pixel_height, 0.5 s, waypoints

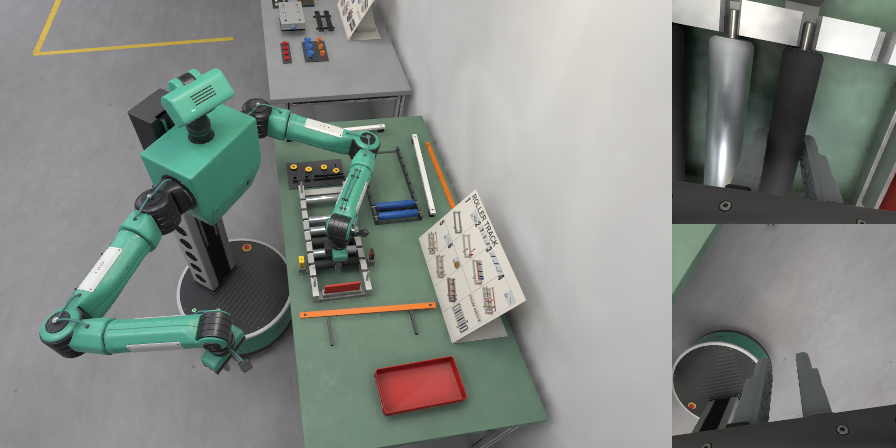R -248 1158 413, 0 100 0, -51 0 -86, 22. L 45 1305 825, 0 100 0, 15 0 -99, 29. Base. Camera 1350, 2 80 61, 100 -3 0

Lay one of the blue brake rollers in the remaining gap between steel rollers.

R229361191499502500500 L336261047500499500510 B500500500
